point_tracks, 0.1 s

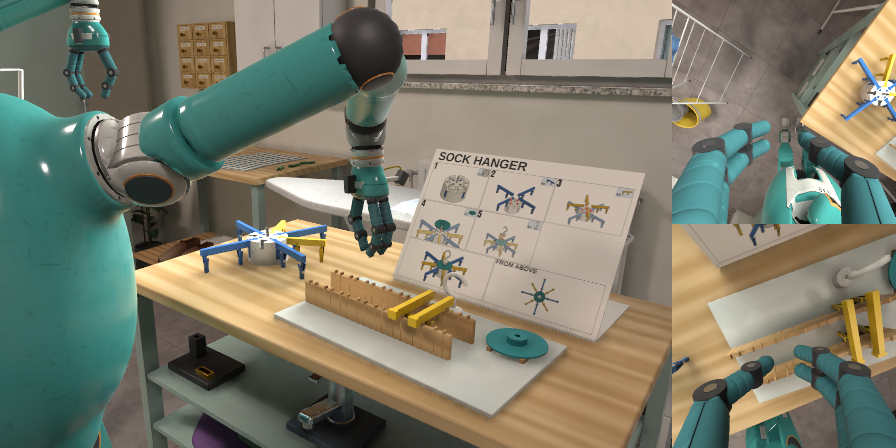R 62 38 1009, 5 97 23, 50 18 -85, 21, tips 0 -20 145, 12 19 147, -12 19 147. L -540 -296 1236, 0 96 29, 99 4 -15, 30, tips 0 24 146, 12 -23 147, -12 -23 147. Base. Camera 453, 0 -96 -28
0: (366.7, 178.8, 0.981)
1: (362.7, 241.6, 1.026)
2: (375.1, 246.3, 0.992)
3: (0.000, -0.020, 0.145)
4: (0.012, 0.019, 0.147)
5: (-0.012, 0.019, 0.147)
10: (86.6, 33.9, 1.201)
11: (103.9, 90.6, 1.232)
12: (83.3, 90.5, 1.240)
13: (0.000, 0.024, 0.146)
14: (0.012, -0.023, 0.147)
15: (-0.012, -0.023, 0.147)
base: (0.000, 0.000, 0.000)

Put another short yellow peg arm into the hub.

0: (386.6, 185.5, 0.929)
1: (380.2, 251.6, 0.973)
2: (396.7, 256.3, 0.941)
10: (86.7, 34.0, 1.202)
11: (103.9, 90.8, 1.232)
12: (83.6, 90.6, 1.240)
